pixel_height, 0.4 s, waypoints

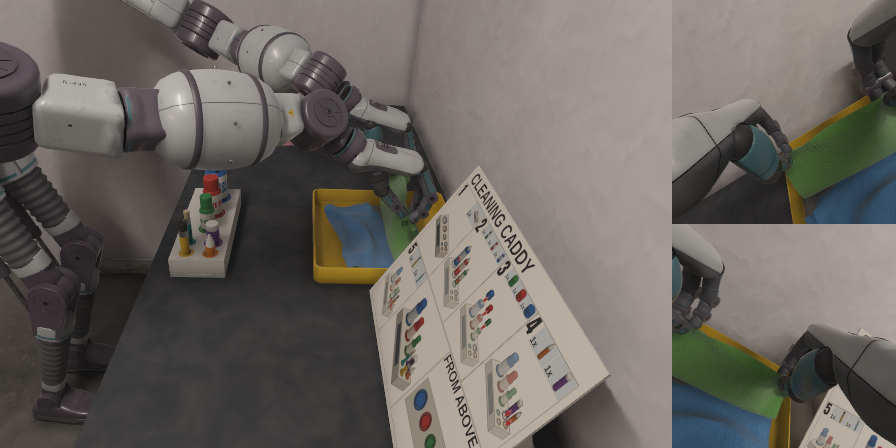R 158 488 816, 29 96 1, 96 -29 1, 0, tips 21 54 151, 29 71 153, 6 70 152. L 160 491 1008, 28 96 1, -96 28 -3, 0, tips 25 -50 150, 30 -69 153, 5 -55 151. Base. Camera 611, 3 54 84, 100 -6 0

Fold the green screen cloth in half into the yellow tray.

R391221100500500505500t504524489i500483493m500496498 L384175098500500505500t500482492i500514494m501504497 B500500500
